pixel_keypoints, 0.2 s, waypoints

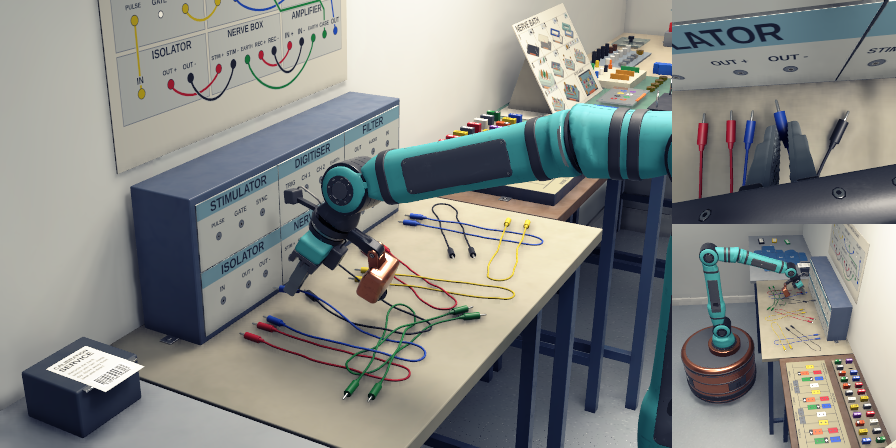R -71 104 1608, -45 74 50, 37 -35 86, 10. Camera 760, -2 -92 -38

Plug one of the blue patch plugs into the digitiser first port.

R506447507472528512477521506
